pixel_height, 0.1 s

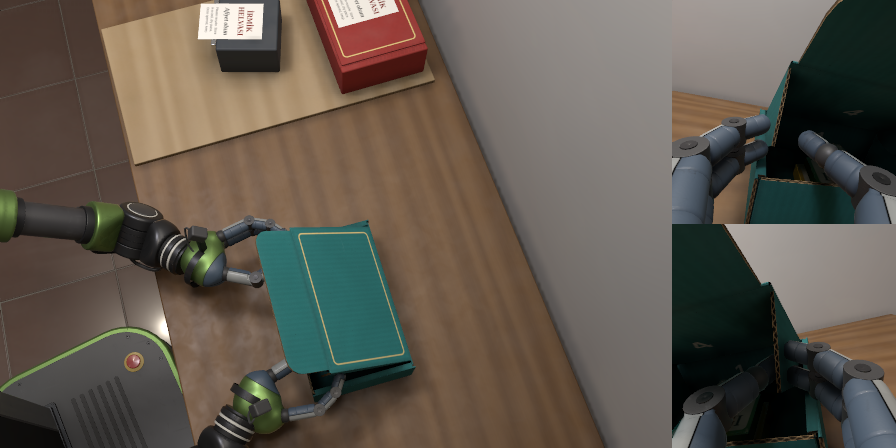R -3 1107 182, 93 -2 36, 36 15 -92, 0, tips 0 -7 145, 12 8 145, -12 8 145. L -90 1105 378, 99 -2 16, 15 -14 -98, 23, tips 0 21 146, 12 -20 147, -12 -20 147. Base. Camera 1208, 0 94 35, 100 0 0

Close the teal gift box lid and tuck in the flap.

R333373101500500500500t500513493i500491497m500493498 L251251125517510503501t500500500i500500499m500500500 B500500500
